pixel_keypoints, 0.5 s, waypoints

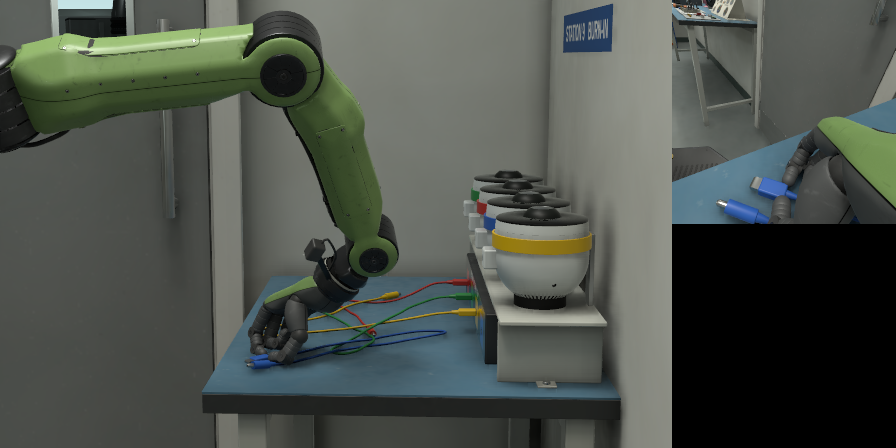R -94 190 1434, -34 93 -11, -59 -12 79, 4, tips 19 32 106, 19 59 107, 6 44 71, -10 40 63. Base. Camera 406, -1 -99 -16

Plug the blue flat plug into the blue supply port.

R467567503434689499427684497t499506498i500493497m500500494r500501495 B500500499
